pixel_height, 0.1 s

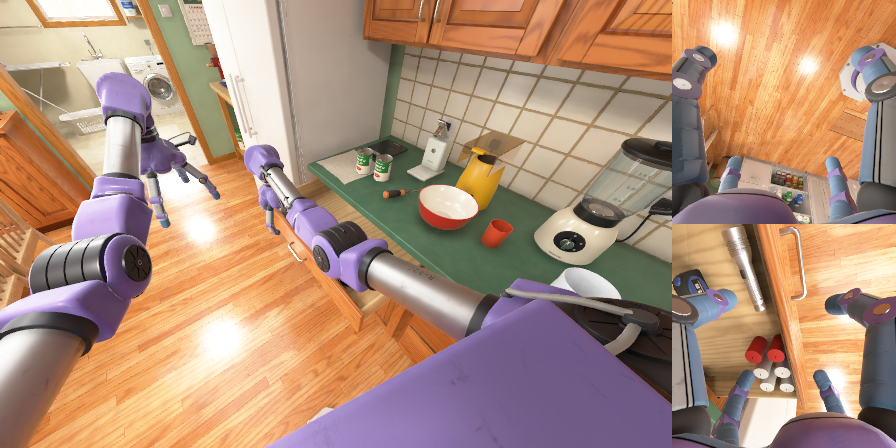R -196 600 658, 10 99 13, -93 5 35, 142, tips 0 -85 179, 77 0 179, 0 77 179, -77 0 179. L -482 417 538, -6 100 -4, 97 7 23, 195, tips 0 110 179, 110 0 179, 0 -110 179, -110 0 179. Camera 791, 0 70 71, 100 0 0

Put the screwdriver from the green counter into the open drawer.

R297211200496487487481t500509500i488500500m500488500r512500500 L175197374
